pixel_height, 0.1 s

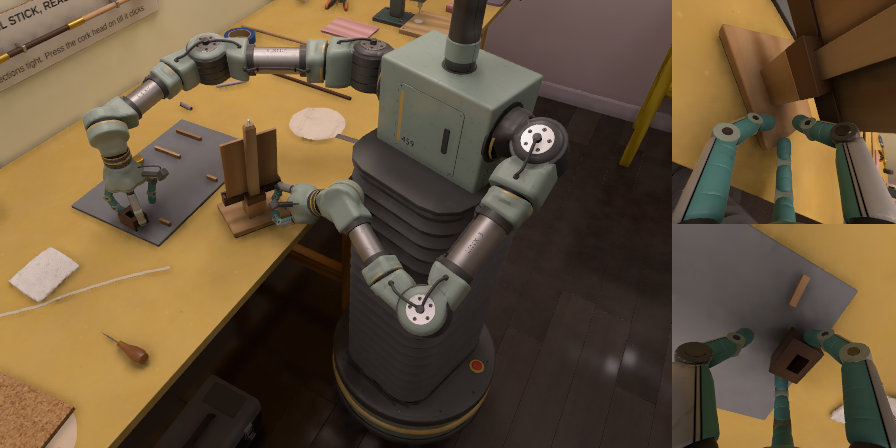R -477 883 913, 0 100 0, -54 0 -84, 63, tips 0 -47 147, 33 16 149, -33 15 149. L -135 882 926, -62 57 54, -43 -82 38, 24, tips 0 20 147, 17 -10 147, -18 -10 146. Base. Camera 921, 0 71 70, 100 0 0

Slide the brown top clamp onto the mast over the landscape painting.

R134203058500500500485t500501500i486496497m515497497 L280206037500500499504t500500500i501497501m499495501 B500500500
